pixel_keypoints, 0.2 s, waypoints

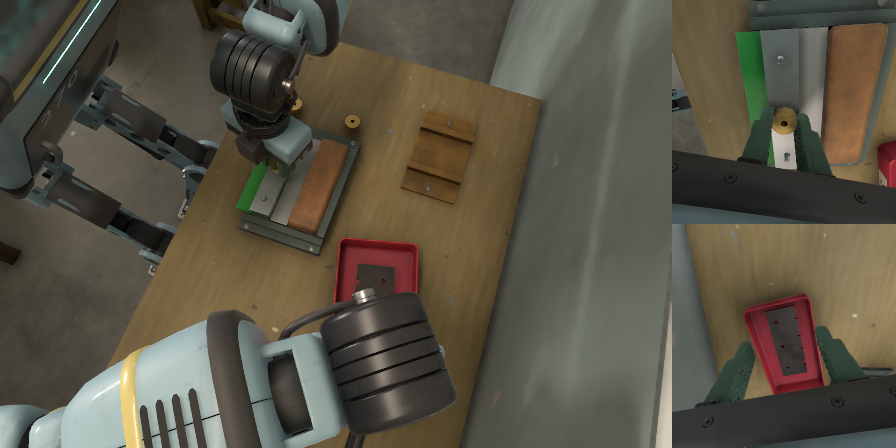R 33 158 479, 1 34 94, -99 -9 4, 63. L -90 -91 681, -1 34 94, 81 55 -19, 22. Base. Camera 663, 0 -34 -94

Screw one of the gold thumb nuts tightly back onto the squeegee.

R538713500 L429343507445416508436403503 B500500500
